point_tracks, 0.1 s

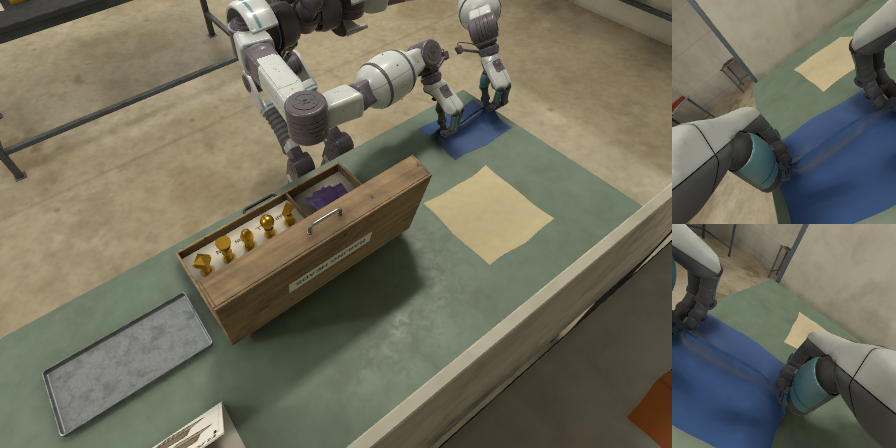R 365 -320 1490, 4 61 79, 59 62 -51, 0, tips 21 52 151, 30 68 154, 6 66 153. L 532 -415 1555, 4 61 79, -56 -65 52, 0, tips 23 -50 152, 30 -68 153, 6 -64 152. Base. Camera 1056, -4 -61 -79
0: (450.1, 97.2, 1.396)
1: (442.2, 125.6, 1.495)
2: (446.5, 128.7, 1.485)
3: (0.021, 0.052, 0.151)
4: (0.030, 0.068, 0.154)
5: (0.006, 0.066, 0.153)
10: (496.4, 73.8, 1.460)
11: (485.6, 102.4, 1.560)
12: (489.9, 105.4, 1.549)
13: (0.023, -0.050, 0.152)
14: (0.030, -0.068, 0.153)
15: (0.006, -0.064, 0.152)
base: (0.000, 0.000, 0.000)

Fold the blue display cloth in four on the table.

0: (450.0, 95.8, 1.393)
1: (442.1, 124.4, 1.493)
2: (446.4, 127.4, 1.482)
3: (0.024, 0.071, 0.143)
4: (0.029, 0.054, 0.148)
5: (0.006, 0.061, 0.151)
10: (496.5, 72.8, 1.457)
11: (485.7, 101.6, 1.557)
12: (490.0, 104.5, 1.547)
13: (0.025, -0.070, 0.143)
14: (0.029, -0.053, 0.147)
15: (0.007, -0.060, 0.150)
